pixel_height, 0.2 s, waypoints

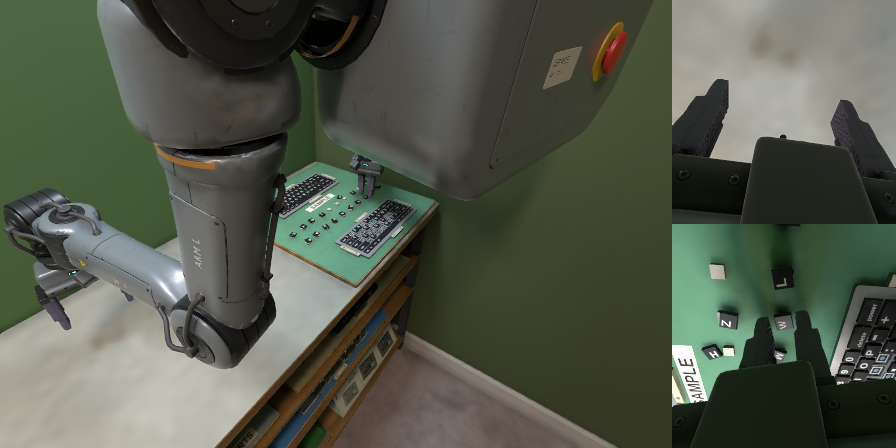R 101 563 967, 0 100 0, 93 0 -37, 22. L -453 502 430, 0 100 0, 76 0 65, 94. Base. Camera 606, 0 58 81, 100 0 0

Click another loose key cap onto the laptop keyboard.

R365193035500500500500 L096305104 B500500500
